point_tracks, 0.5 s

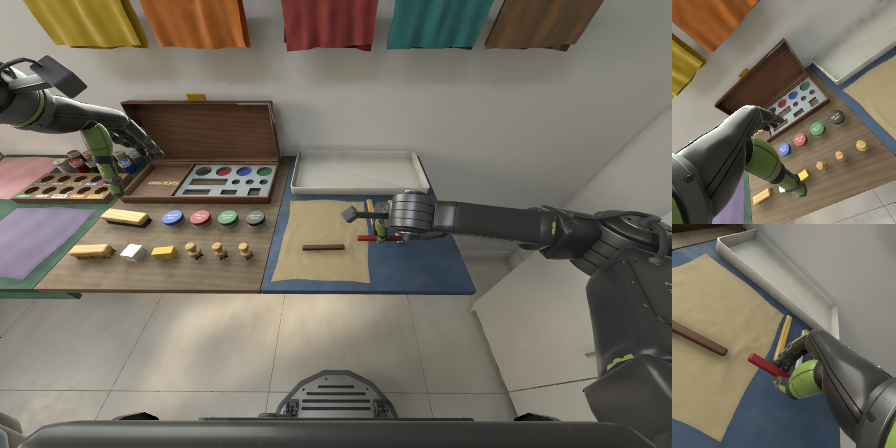R 114 31 590, 0 65 76, 3 -76 65, 9, tips 15 34 124, 24 58 126, 6 59 125, -10 42 57, -22 41 52. L -359 -99 406, 0 66 75, 0 75 -66, 96, tips 15 12 123, 21 -106 124, 4 -106 125, -13 -107 122, -28 -104 102. Base. Head 0 49. Camera 1329, 0 -66 -75
0: (386.2, 201.5, 0.499)
1: (378.8, 239.1, 0.580)
2: (377.8, 230.3, 0.600)
3: (0.015, 0.034, 0.124)
4: (0.024, 0.058, 0.126)
5: (0.006, 0.059, 0.125)
6: (-0.010, 0.042, 0.057)
7: (-0.022, 0.041, 0.052)
10: (80.3, 96.6, 0.316)
11: (116.2, 189.2, 0.368)
12: (154.0, 151.1, 0.444)
13: (0.015, 0.012, 0.123)
14: (0.021, -0.106, 0.124)
15: (0.004, -0.106, 0.125)
16: (-0.013, -0.107, 0.122)
17: (-0.028, -0.104, 0.102)
base: (0.000, 0.000, 0.000)
head: (0.002, 0.850)

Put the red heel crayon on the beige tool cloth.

0: (350.9, 199.9, 0.512)
1: (348.4, 235.5, 0.596)
2: (348.4, 229.7, 0.609)
3: (0.016, 0.045, 0.120)
4: (0.023, 0.052, 0.123)
5: (0.006, 0.053, 0.123)
6: (-0.010, 0.042, 0.056)
7: (-0.021, 0.040, 0.052)
10: (80.1, 96.7, 0.316)
11: (116.1, 189.3, 0.368)
12: (153.9, 151.2, 0.444)
